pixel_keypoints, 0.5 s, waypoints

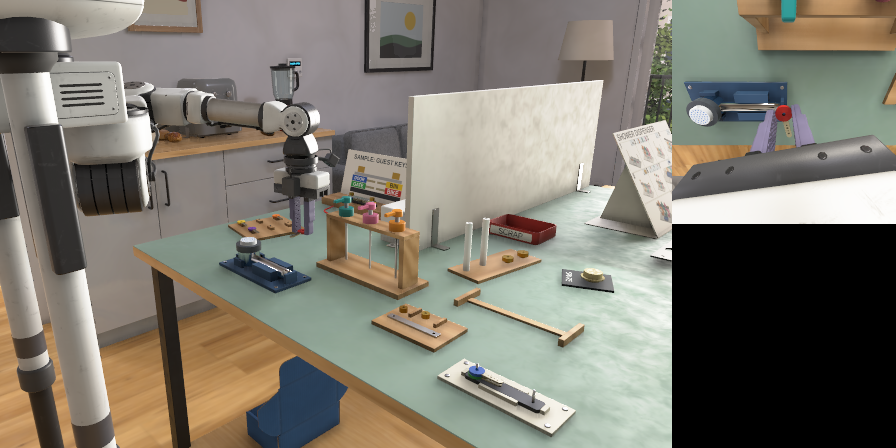R -70 7 1124, 0 96 30, 83 16 -53, 22. Base. Camera 1317, -1 -95 -30

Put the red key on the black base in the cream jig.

R518449329515543335520549336 B500500500
